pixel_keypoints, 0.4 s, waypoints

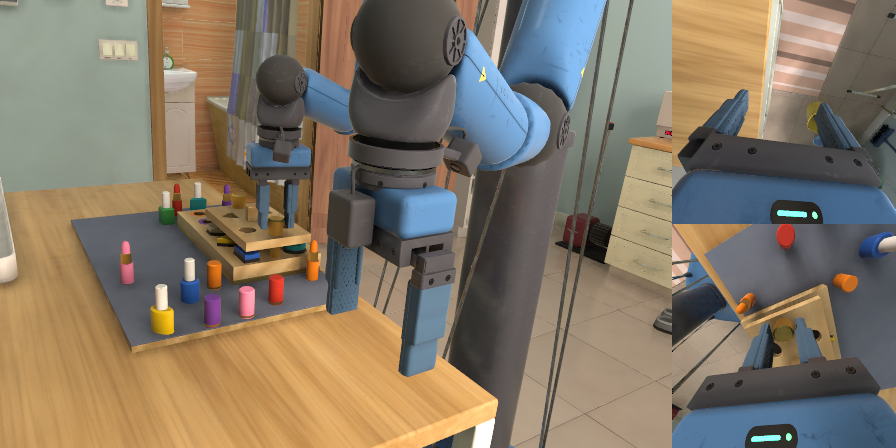R -99 -8 925, -7 95 32, -94 4 -33, 34. L 33 82 459, -7 94 32, 53 31 -79, 94. Base. Camera 409, 7 -94 -32

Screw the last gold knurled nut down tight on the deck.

R442384501446486517432499484 L555436500 B500500500
